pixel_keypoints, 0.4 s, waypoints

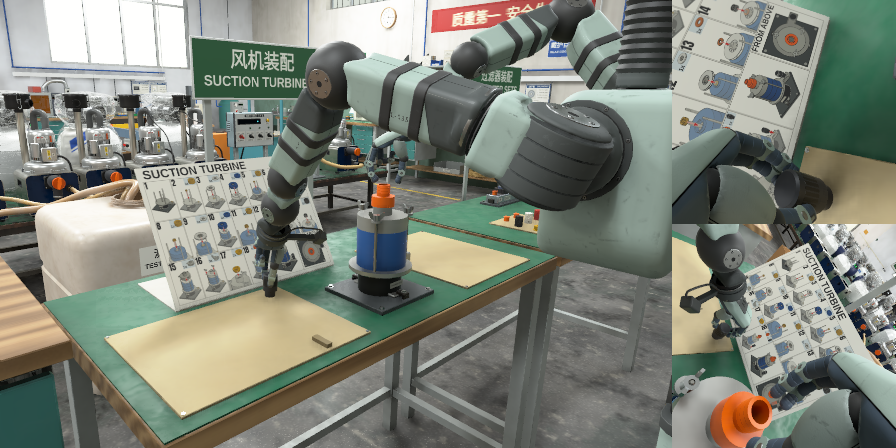R 104 -97 1019, -2 96 26, -95 -10 29, 36, tips 13 15 105, 20 63 106, 5 63 106, -8 34 52. L -138 114 1029, -15 96 22, 24 26 -94, 22, tips 13 -22 104, 20 -58 105, 5 -56 104, -8 -34 52. Base. Camera 416, 1 -97 -26

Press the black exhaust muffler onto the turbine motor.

R578336556586421555563419553t500500500i500499500m500499500r500500502 L442484495435570501434564488t501488497i499510498m501506498r500500497 B500500500
